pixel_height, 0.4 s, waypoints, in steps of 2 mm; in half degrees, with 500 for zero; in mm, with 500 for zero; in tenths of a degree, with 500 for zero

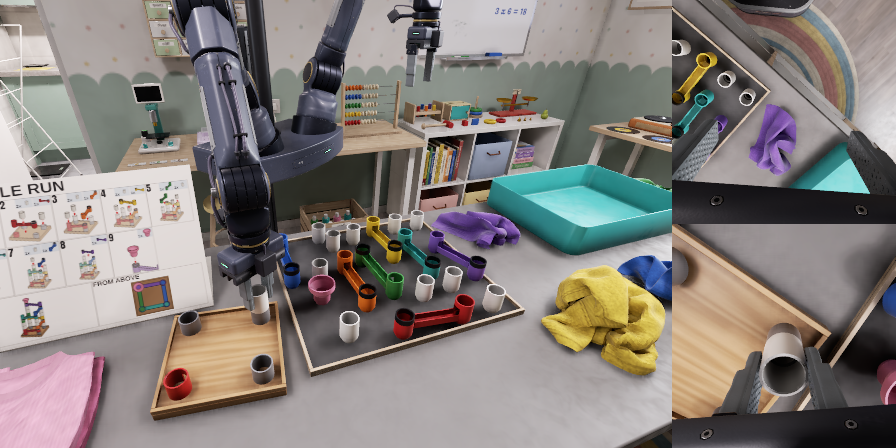R -144 445 495, 0 100 0, 62 0 78, 34. L 223 119 985, 0 100 0, 56 0 83, 110. Base. Camera 1298, 0 50 87, 100 -1 0

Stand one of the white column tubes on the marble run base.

R257296426500500500517 L418078589 B500500500
